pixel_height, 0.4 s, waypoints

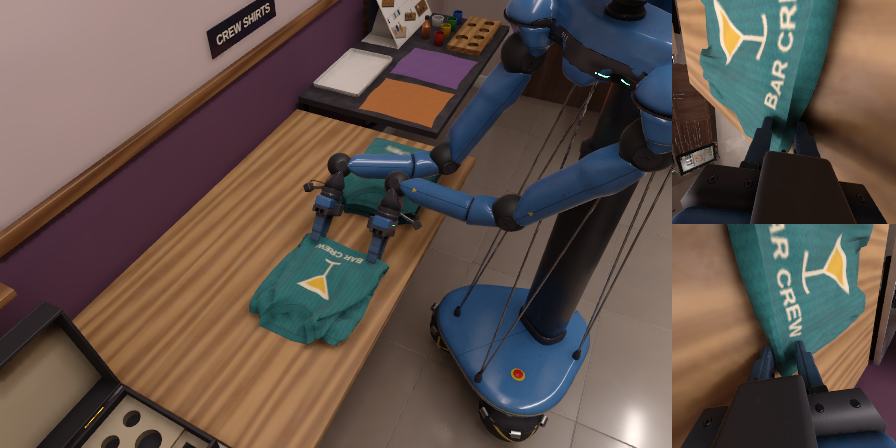R -91 1110 1073, -32 74 -59, -35 -67 -65, 32. L 72 1113 983, -32 74 -59, 36 67 65, 32. Base. Camera 1144, -2 70 71, 100 3 0

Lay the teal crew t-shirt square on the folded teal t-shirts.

R317235034500500500488 L373257032500500500487 B500500500
